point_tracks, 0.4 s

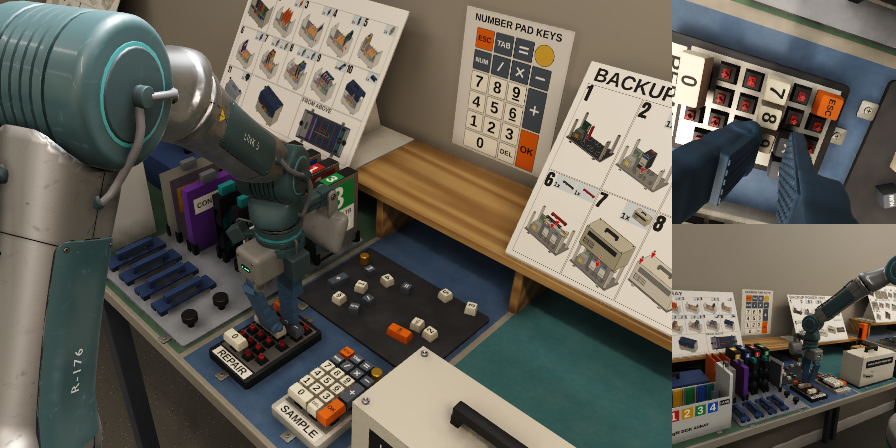R -74 136 949, 2 82 58, 71 -42 56, 18. Base. Camera 699, 0 -82 -57
0: (279.5, 250.3, 0.880)
1: (275.6, 320.8, 0.938)
2: (294.9, 308.2, 0.960)
base: (0.000, 0.000, 0.000)

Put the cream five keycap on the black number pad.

0: (318.3, 234.2, 0.889)
1: (318.8, 306.0, 0.947)
2: (331.1, 288.6, 0.975)
